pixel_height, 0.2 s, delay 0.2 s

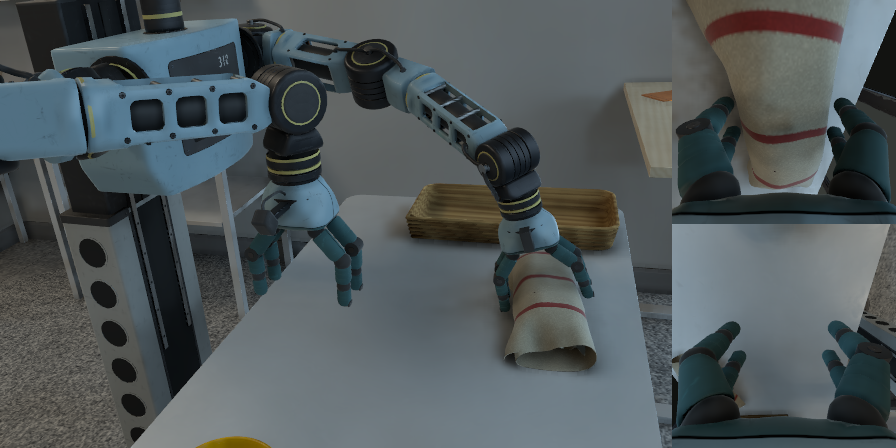R -64 354 648, 0 100 0, -93 0 37, 91, tips 19 -53 131, 19 54 131, -19 54 131, -19 -54 131. L 275 493 819, 26 96 -7, 93 -27 -25, 104, tips 18 60 131, 19 -60 131, -19 -60 131, -19 60 131. Base. Camera 530, -3 40 92, 100 9 0

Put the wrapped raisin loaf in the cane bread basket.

R307281176500500500501t500500500i500501500m500500500r500500500 L543292033501500499491t500496500i500505500m500506501r500495500 B500500500
